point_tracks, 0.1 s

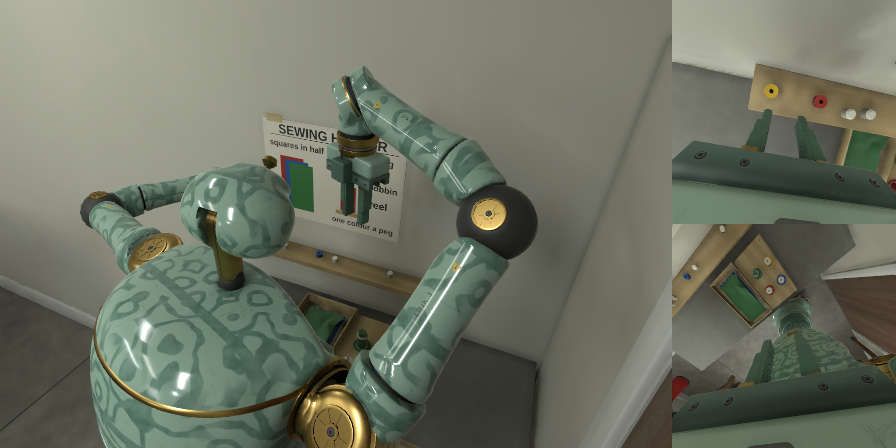R 35 -21 774, 0 85 53, 63 42 -65, 30. L -303 19 1337, 14 64 76, 90 24 -37, 34. Base. Camera 1749, 1 -85 -53
0: (356.6, 149.5, 0.709)
1: (345.5, 206.2, 0.790)
2: (363.9, 217.2, 0.757)
10: (225.5, 203.1, 1.246)
11: (245.3, 231.1, 1.327)
12: (231.3, 226.8, 1.347)
base: (0.000, 0.000, 0.000)

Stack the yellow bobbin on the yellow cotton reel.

0: (356.7, 149.5, 0.710)
1: (345.6, 206.2, 0.790)
2: (364.0, 217.2, 0.757)
10: (224.2, 202.0, 1.267)
11: (243.8, 229.5, 1.348)
12: (229.9, 225.4, 1.368)
